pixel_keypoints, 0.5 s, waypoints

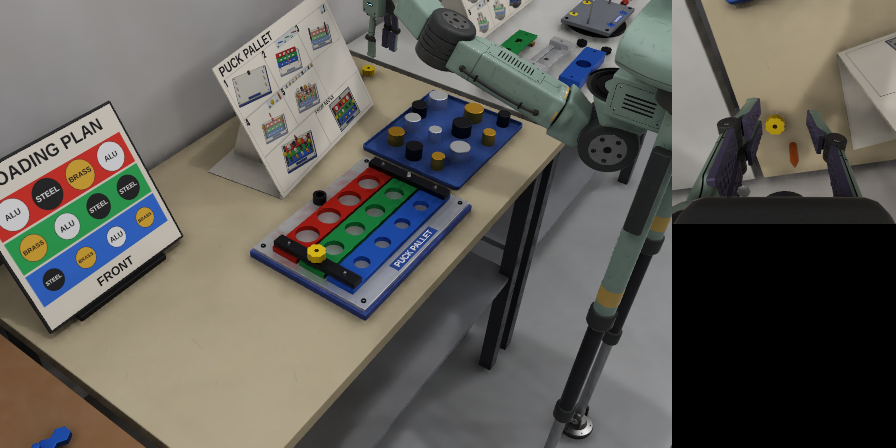R 110 -438 1828, 0 76 65, -74 44 -51, 49. Base. Camera 985, 1 -75 -66

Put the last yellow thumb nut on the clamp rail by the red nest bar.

R534178538540237538524252536 B500500500
